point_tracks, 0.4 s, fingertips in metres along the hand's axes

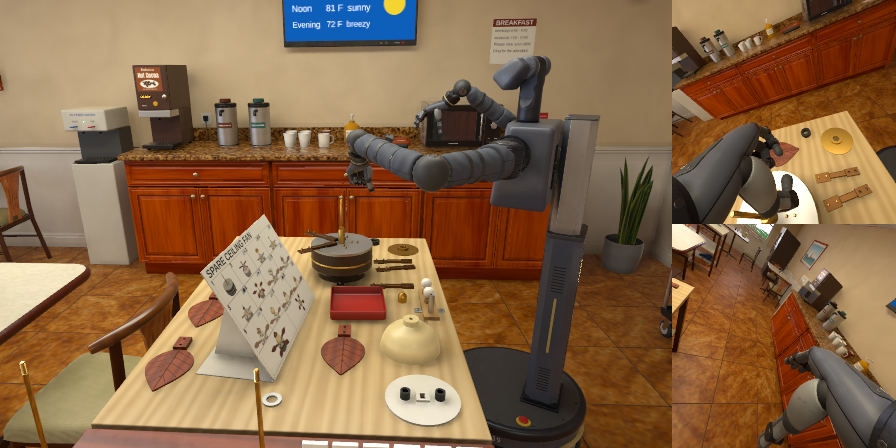R 413 -427 2083, -14 91 39, -85 -31 42, 96, tips 15 -12 123, 21 106 124, 4 106 125, -13 107 122, -28 104 102. L 113 -111 1572, 27 90 35, 19 31 -93, 17, tips 17 -25 106, 17 -69 107, 6 -44 74, -10 -40 66, -21 -39 60. Base. Camera 1437, -1 -95 -32
0: (433.0, 100.4, 2.036)
1: (439.4, 130.5, 2.059)
2: (415.2, 124.7, 2.108)
3 thumb: (0.015, -0.012, 0.123)
4 index: (0.021, 0.106, 0.124)
5 middle: (0.004, 0.106, 0.125)
6 ring: (-0.013, 0.107, 0.122)
7 little: (-0.028, 0.104, 0.102)
10: (359.6, 156.3, 1.530)
11: (369.8, 191.3, 1.555)
12: (367.0, 188.7, 1.589)
13 thumb: (0.017, -0.025, 0.106)
14 index: (0.017, -0.069, 0.107)
15 middle: (0.006, -0.044, 0.074)
16 ring: (-0.010, -0.040, 0.066)
17 little: (-0.021, -0.039, 0.060)
base: (0.000, 0.000, 0.000)

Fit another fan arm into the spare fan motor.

0: (433.1, 100.5, 2.035)
1: (439.4, 130.6, 2.058)
2: (415.2, 124.7, 2.107)
10: (359.7, 156.4, 1.530)
11: (369.9, 191.4, 1.555)
12: (367.1, 188.7, 1.589)
13 thumb: (0.017, -0.024, 0.107)
15 middle: (0.006, -0.044, 0.073)
17 little: (-0.021, -0.039, 0.059)
base: (0.000, 0.000, 0.224)
